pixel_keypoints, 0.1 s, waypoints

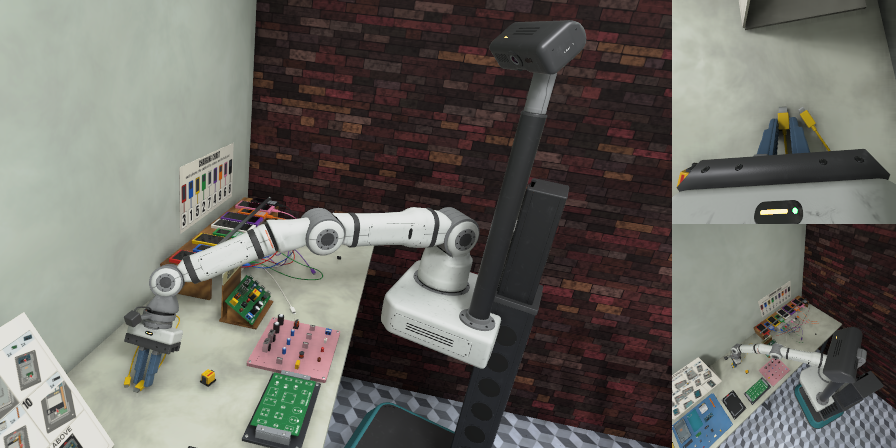R -428 345 992, -22 97 -6, -96 -20 19, 16. Base. Camera 1549, 12 -92 -37

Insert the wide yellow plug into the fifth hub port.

R321651500312731502304728499 B500500500
